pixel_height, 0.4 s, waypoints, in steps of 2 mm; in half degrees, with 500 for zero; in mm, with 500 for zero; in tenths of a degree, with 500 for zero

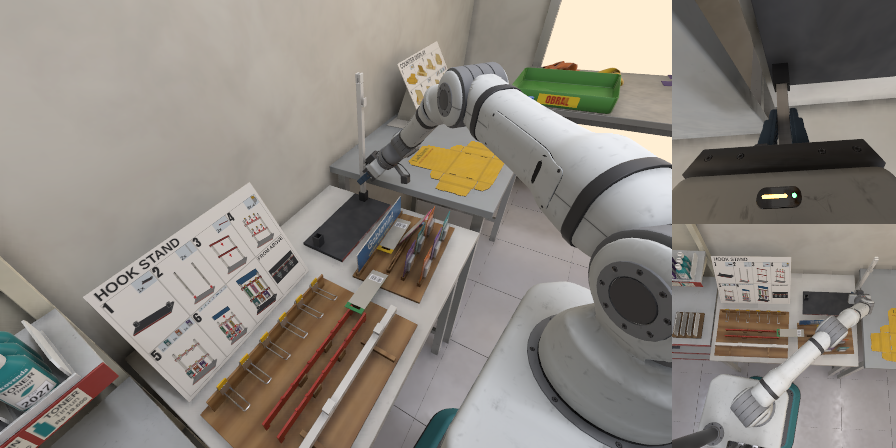R 46 596 941, -55 75 38, -57 0 -82, 16. Base. Camera 1415, -5 64 76, 100 8 0

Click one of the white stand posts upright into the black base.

R362181404500500500484 B500500500
